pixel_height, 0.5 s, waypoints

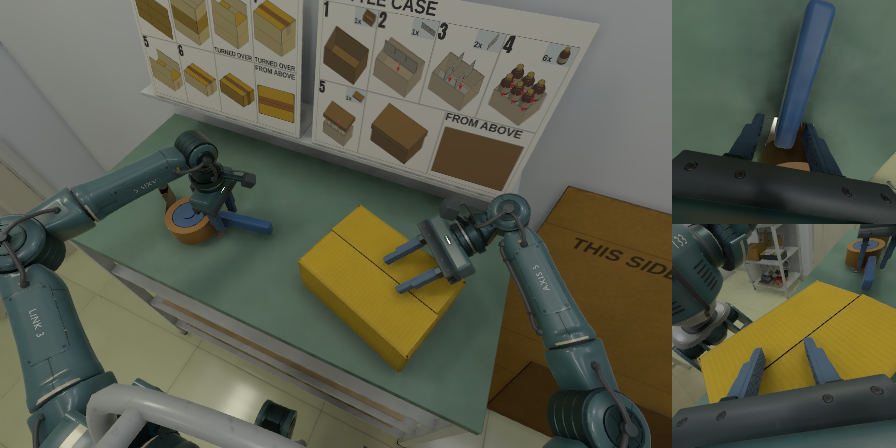R 103 555 280, -83 50 -24, -27 0 96, 50. L -271 649 477, -1 100 -1, -27 -1 -96, 50. Base. Camera 679, -1 82 57, 100 1 0

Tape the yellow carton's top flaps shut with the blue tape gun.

R396272121500500499500 L226219017 B499500500
